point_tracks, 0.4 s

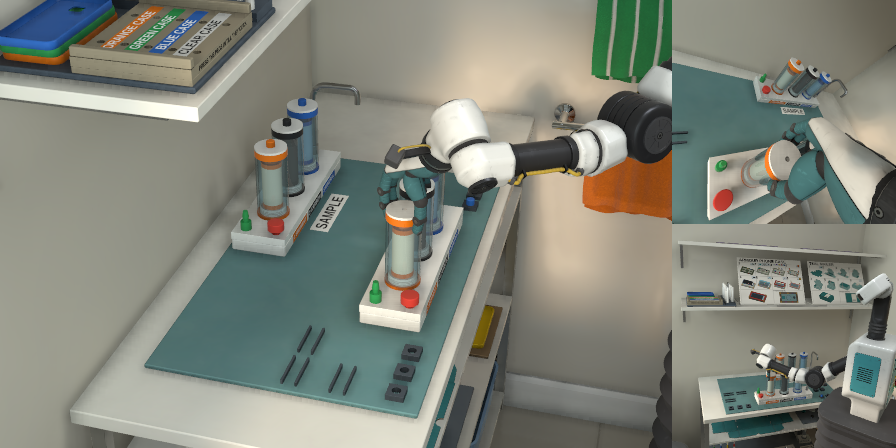R 109 -10 1780, 0 86 51, -54 -43 72, 50, tips 15 14 124, 24 79 125, 6 79 125, -10 42 56, -22 41 51. Base. Camera 1889, -1 -86 -51
0: (405.7, 148.8, 1.719)
1: (416.5, 225.8, 1.754)
2: (390.6, 207.3, 1.805)
3: (0.015, 0.014, 0.124)
4: (0.024, 0.079, 0.125)
5: (0.006, 0.079, 0.125)
6: (-0.010, 0.042, 0.056)
7: (-0.022, 0.041, 0.051)
base: (0.000, 0.000, 0.000)

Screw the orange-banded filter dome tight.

0: (404.9, 149.4, 1.717)
1: (405.9, 225.8, 1.755)
2: (400.5, 208.3, 1.802)
3: (0.017, 0.042, 0.119)
4: (0.022, 0.063, 0.123)
5: (0.006, 0.064, 0.122)
6: (-0.010, 0.043, 0.056)
7: (-0.021, 0.041, 0.051)
